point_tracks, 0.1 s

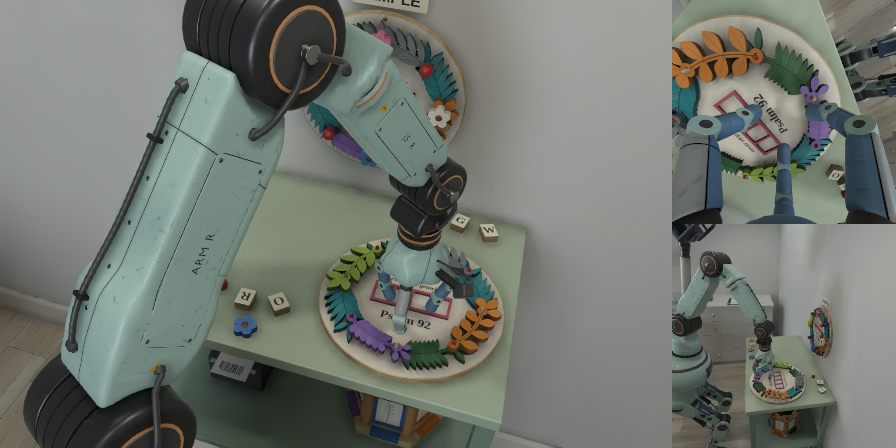R 109 127 969, -3 74 67, -98 10 -15, 57, tips 0 -37 147, 32 18 146, -31 18 146. Base. Camera 812, 4 -74 -67
0: (415.2, 250.6, 0.889)
1: (430.8, 303.6, 0.975)
2: (381.9, 309.5, 0.964)
3: (0.000, -0.037, 0.147)
4: (0.032, 0.018, 0.146)
5: (-0.031, 0.018, 0.146)
base: (0.000, 0.000, 0.000)

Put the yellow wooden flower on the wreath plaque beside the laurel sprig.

0: (375.0, 243.3, 0.892)
1: (392.9, 296.2, 0.980)
2: (344.2, 302.6, 0.966)
3: (0.000, -0.037, 0.146)
4: (0.032, 0.019, 0.146)
5: (-0.031, 0.019, 0.146)
